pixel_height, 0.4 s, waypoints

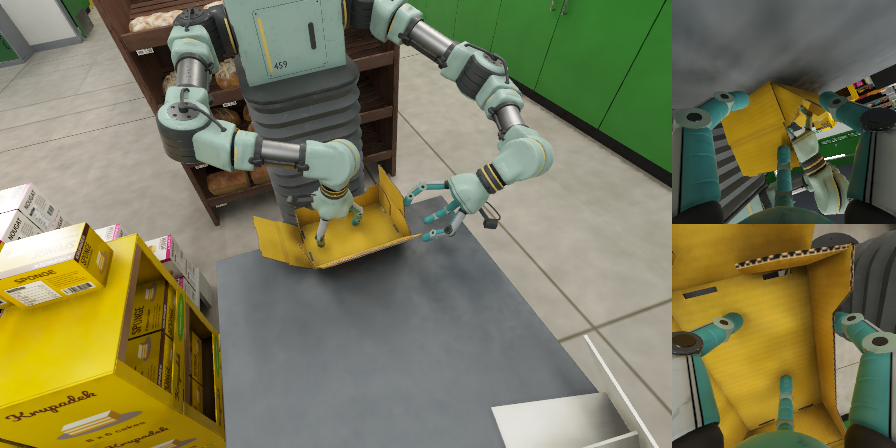R -79 615 575, -16 96 21, 40 -13 91, 103, tips 0 -57 146, 51 30 146, -52 34 145. L 138 570 529, -80 60 -4, 8 4 -100, 86, tips 0 51 146, 44 -25 147, -44 -26 147. Base. Camera 640, -8 73 68, 99 10 0

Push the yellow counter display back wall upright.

R329227012503498502484t500500501i497497501m503495502 L405219064492503509501i500500500m499500500 B500500500
